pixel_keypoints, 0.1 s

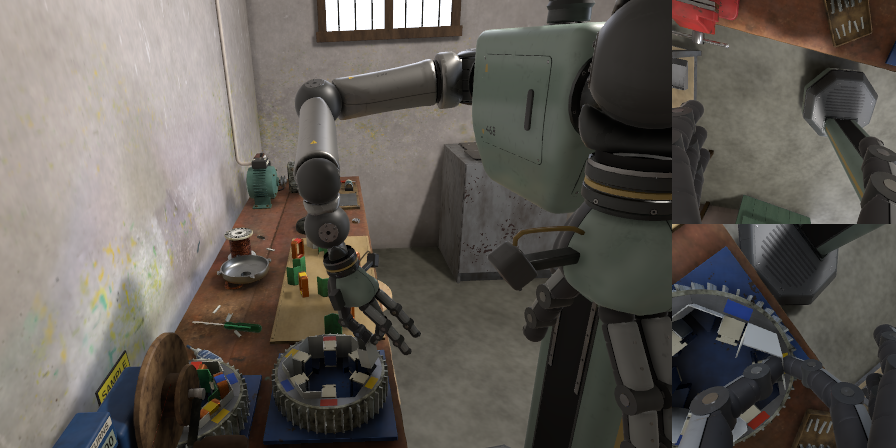R 64 209 818, 34 88 32, 81 -10 -58, 0, tips 0 -8 144, 23 80 144, 0 4 146, -23 80 145. L 197 122 338, 4 92 38, -16 -37 92, 126, tips 0 76 145, 23 -74 147, 0 -74 147, -23 -74 147. Base. Camera 649, -4 -92 -38

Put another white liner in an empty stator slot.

R512587501528667501538668501t500511495i500500500m500482491r500500500 L785523500698652500834855500 B500500500
